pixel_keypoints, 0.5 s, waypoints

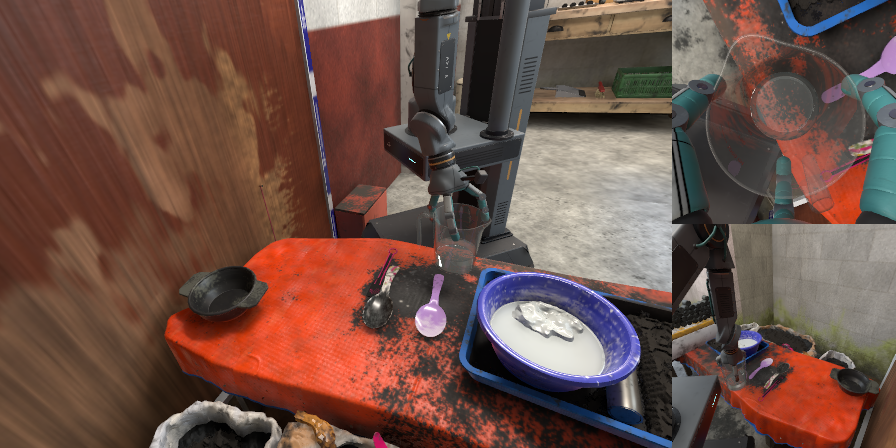R 301 1 770, 33 91 24, -94 33 5, 116, tips 0 -65 148, 56 32 147, -59 34 147. Camera 1024, -12 -83 -54

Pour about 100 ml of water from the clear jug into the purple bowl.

R610406469646466471599490470t500527499i463477496m542476496
